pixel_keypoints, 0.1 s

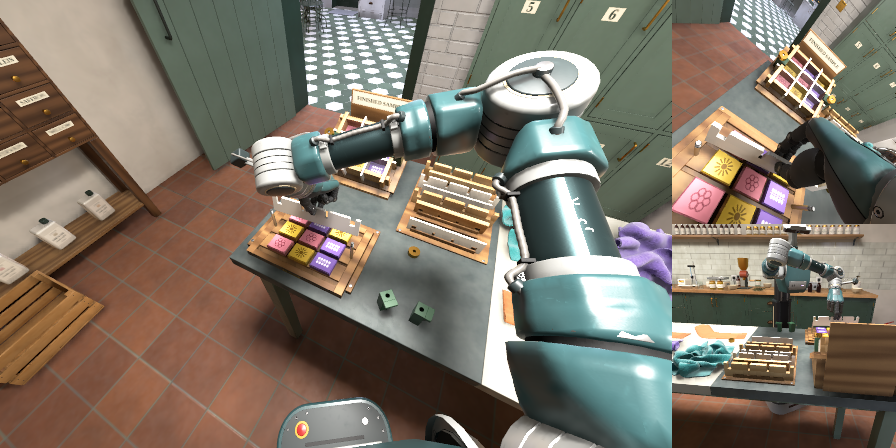R -51 -38 584, 1 63 77, 46 -69 56, 1, tips 14 39 124, 24 55 126, 7 57 125, -9 42 57, -21 37 56. Base. Camera 554, 0 -63 -78

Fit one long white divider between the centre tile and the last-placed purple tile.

R474428541476488539480482531t502512495i499493497m499495498r500500500l500500500
